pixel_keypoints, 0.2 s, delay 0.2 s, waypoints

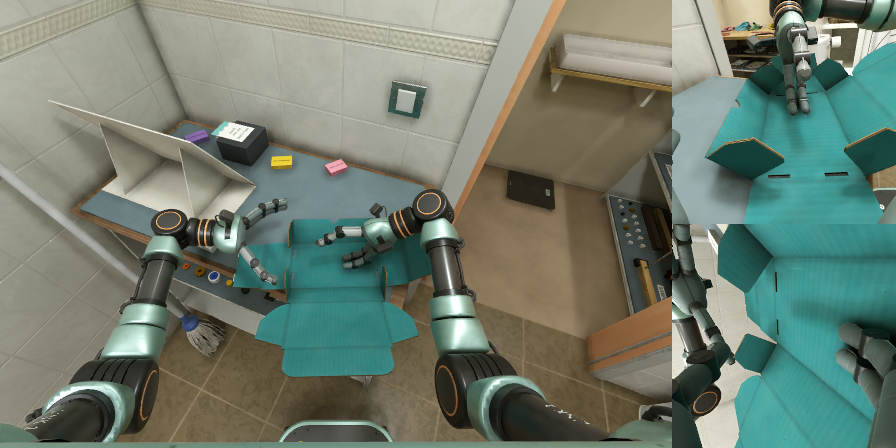R 1 65 695, -84 39 37, 53 48 70, 89, tips 0 -54 145, 12 52 147, -12 52 147. L -119 31 682, 98 7 17, 2 86 -50, 126, tips 0 101 126, 12 -90 136, -12 -90 136. Base. Head 0 52. Camera 657, 0 -62 -79

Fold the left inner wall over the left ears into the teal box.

R546516516483525502514561526t500500500i500525494m500527494 L399533469454586470457495471t500501499i500500500m500500500 B500500500
